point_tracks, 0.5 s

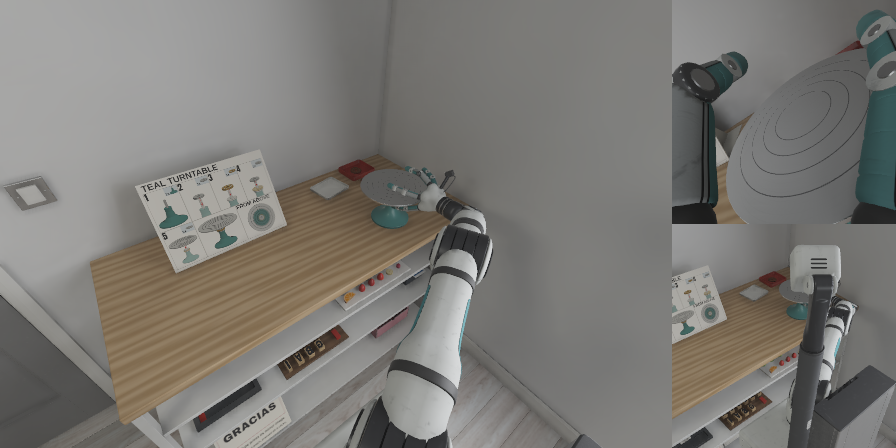R 254 -139 1130, -60 -50 62, 1 78 63, 142, tips 0 -59 152, 85 -27 146, 52 72 147, -52 72 147, -85 -28 146. Base. Camera 799, 0 -77 -64
0: (433.4, 199.1, 1.055)
1: (409.8, 163.5, 1.079)
2: (403.6, 202.4, 1.181)
3: (0.000, -0.059, 0.152)
4: (0.085, -0.027, 0.146)
5: (0.052, 0.072, 0.147)
6: (-0.052, 0.072, 0.147)
7: (-0.085, -0.028, 0.146)
base: (0.000, 0.000, 0.000)

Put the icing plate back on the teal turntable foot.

0: (447.6, 206.2, 1.017)
1: (423.3, 166.9, 1.035)
2: (414.9, 210.5, 1.148)
3: (0.000, -0.090, 0.146)
4: (0.086, -0.028, 0.146)
6: (-0.052, 0.072, 0.148)
7: (-0.086, -0.028, 0.146)
